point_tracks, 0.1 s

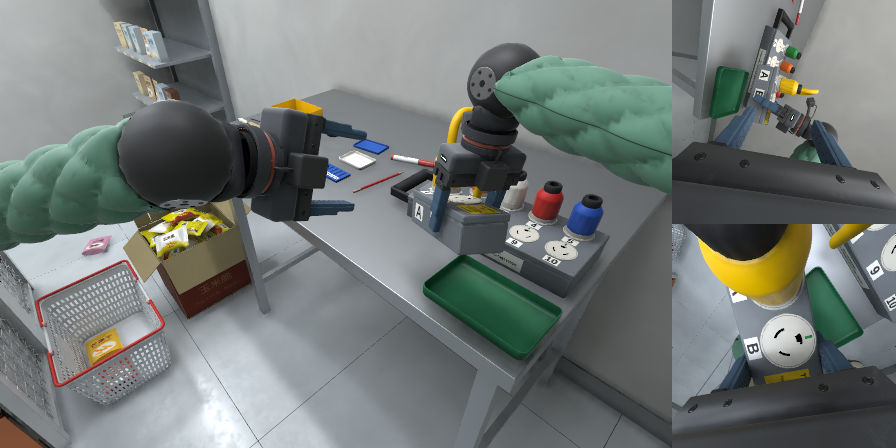R 195 -4 571, -8 83 55, 98 -4 20, 75. L 15 -66 453, 71 -4 71, 16 -96 -22, 78. Camera 1382, -6 -80 -60
0: (482.7, 147.8, 0.505)
1: (431.5, 221.7, 0.561)
2: (487.0, 219.3, 0.580)
10: (266.0, 162.9, 0.369)
11: (354.2, 129.7, 0.443)
12: (341.0, 208.2, 0.464)

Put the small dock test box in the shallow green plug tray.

0: (513.1, 173.8, 0.498)
1: (463.8, 246.2, 0.558)
2: (505.3, 233.6, 0.588)
10: (264.4, 163.2, 0.369)
11: (352.8, 130.1, 0.443)
12: (339.7, 208.5, 0.464)
